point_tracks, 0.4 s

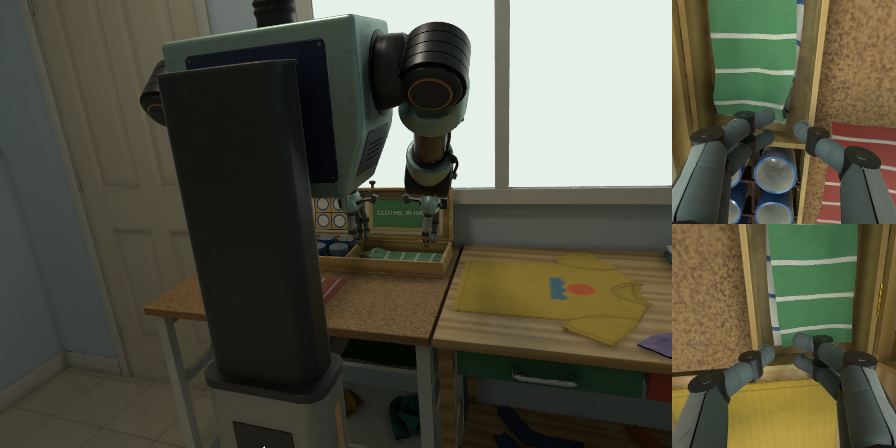R 268 44 1389, 1 91 40, 35 -38 85, 17, tips 0 -18 145, 12 16 147, -12 17 147. L 76 41 1466, 24 92 31, -35 38 -86, 18, tips 0 18 145, 12 -17 147, -12 -17 147. Base. Camera 599, -10 -95 -30
0: (430.0, 199.7, 1.340)
1: (425.8, 240.9, 1.373)
2: (428.2, 235.7, 1.405)
3: (0.000, -0.018, 0.145)
4: (0.012, 0.016, 0.147)
5: (-0.012, 0.017, 0.147)
10: (350.6, 199.8, 1.430)
11: (357.8, 238.8, 1.450)
12: (361.6, 233.9, 1.482)
13: (0.000, 0.018, 0.145)
14: (0.012, -0.017, 0.147)
15: (-0.012, -0.017, 0.147)
base: (0.000, 0.000, 0.000)

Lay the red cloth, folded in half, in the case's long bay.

0: (430.5, 199.9, 1.341)
1: (426.3, 241.1, 1.373)
2: (428.7, 235.9, 1.405)
5: (-0.012, 0.016, 0.147)
10: (351.1, 199.9, 1.430)
11: (358.3, 238.9, 1.451)
12: (362.1, 234.0, 1.483)
14: (0.012, -0.016, 0.146)
15: (-0.012, -0.016, 0.146)
base: (-0.003, 0.006, 0.000)
